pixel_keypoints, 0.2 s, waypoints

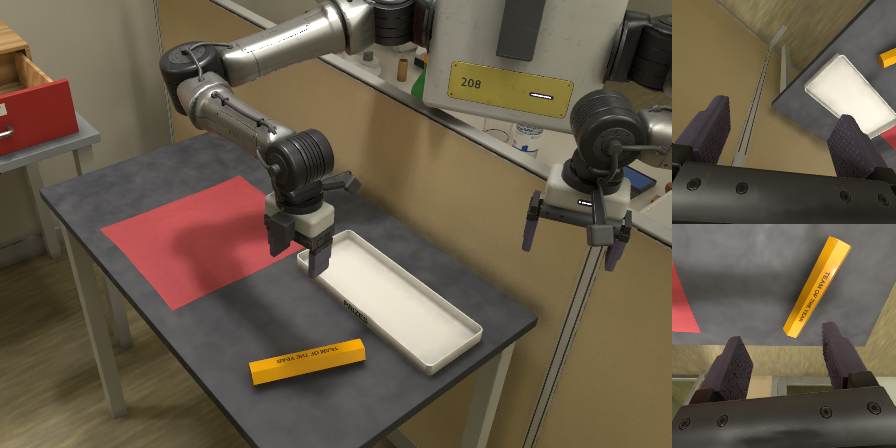R -57 49 1049, -4 79 61, 78 40 -48, 68. L 306 28 889, -4 80 60, -94 -23 25, 94. Base. Camera 876, 4 -80 -60

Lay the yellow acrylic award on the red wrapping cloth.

R467499513449569516483614506 L755416500
